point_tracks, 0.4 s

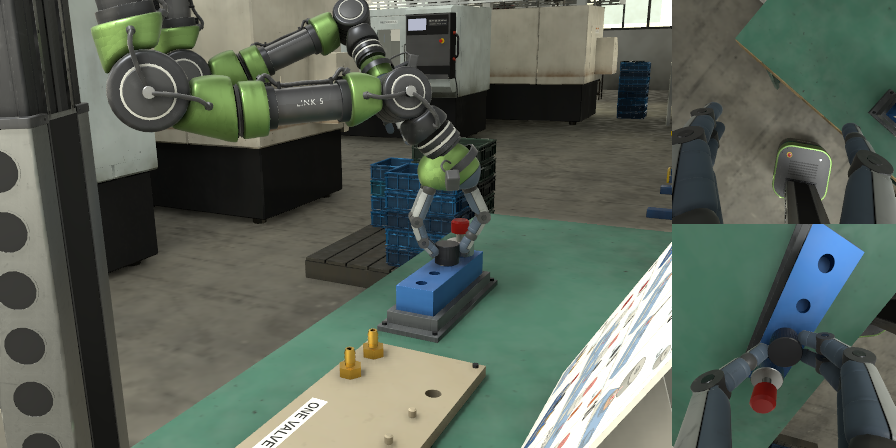R 169 30 1029, 3 96 26, -100 3 1, 31, tips 0 -25 145, 12 23 146, -12 24 147. L 127 -184 1343, 40 86 31, 9 30 -95, 126, tips 0 75 145, 12 -74 147, -12 -74 147. Base. Camera 397, -3 -96 -26
0: (447.9, 164.6, 0.997)
1: (464.0, 242.6, 1.028)
2: (430.1, 243.7, 1.029)
3: (0.000, -0.025, 0.145)
4: (0.012, 0.023, 0.146)
5: (-0.012, 0.024, 0.147)
10: (376.5, 72.9, 1.306)
11: (406.7, 136.3, 1.273)
12: (393.2, 123.7, 1.412)
13: (0.000, 0.075, 0.145)
14: (0.012, -0.074, 0.147)
15: (-0.012, -0.074, 0.147)
base: (0.000, 0.000, 0.000)

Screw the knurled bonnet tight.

0: (447.6, 165.2, 0.995)
1: (455.5, 246.1, 1.015)
2: (437.9, 241.6, 1.040)
3: (0.000, -0.008, 0.140)
4: (0.012, 0.010, 0.143)
5: (-0.012, 0.010, 0.142)
10: (376.5, 72.9, 1.305)
11: (406.8, 136.3, 1.273)
12: (393.3, 123.7, 1.412)
